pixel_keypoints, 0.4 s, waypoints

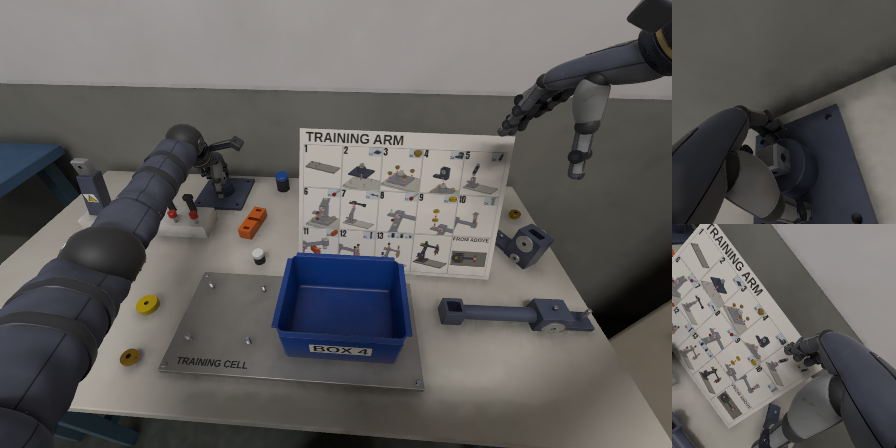R 277 -105 385, 0 71 70, -31 -66 68, 96, tips 15 -12 123, 21 106 124, 4 106 125, -13 107 122, -28 104 102. L -329 -112 818, 1 71 70, 20 69 -70, 77, tips 15 -1 125, 24 -93 125, 6 -93 125, -10 -40 67, -22 -39 60. Base. Head 2 44. Camera 525, 0 -72 -70

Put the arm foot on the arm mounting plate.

R756232498t500500500i500500500m500500500r500500500l500500500 L373385500385453507388429493t500492499i500511500m500509500l500500500 B500500499
